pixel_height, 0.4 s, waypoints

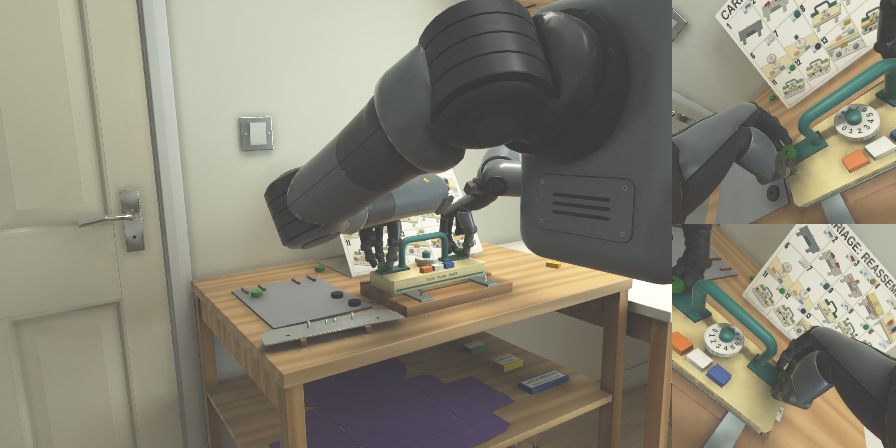R 266 279 1151, 1 100 0, -56 1 83, 24, tips 16 26 124, 25 67 124, 6 66 125, -13 41 66. L 87 275 1056, -1 100 0, 51 1 -86, 23, tips 17 -26 124, 25 -65 125, 6 -66 125, -14 -43 56. Base. Camera 356, -1 18 98, 100 4 0

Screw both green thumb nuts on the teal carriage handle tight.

R458247076499425501488t501500500i500501500m500496500r500499501 L383259081501423500496t500500500i499506500m500505500r501503511
